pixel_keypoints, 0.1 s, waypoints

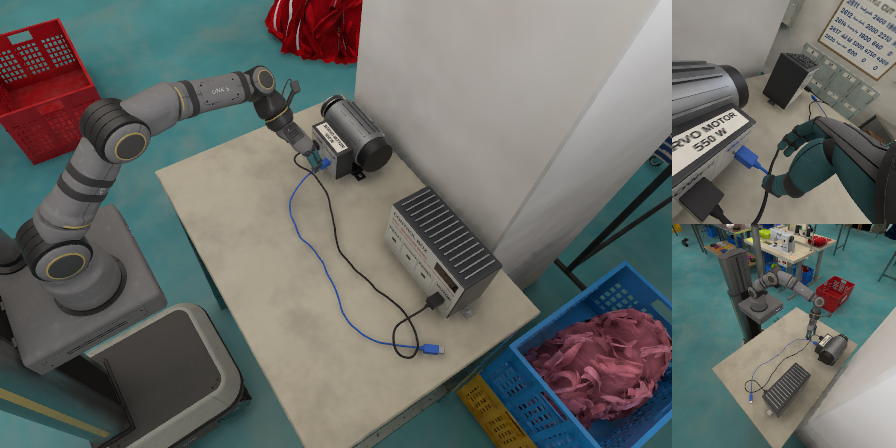R -61 -154 1090, 19 41 89, 59 68 -44, 37, tips 12 14 104, 17 64 105, 4 64 105. Base. Camera 925, 3 -54 -84

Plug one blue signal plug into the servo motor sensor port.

R450357479458393480470413482t500499500i500500500m500500500 B500501500
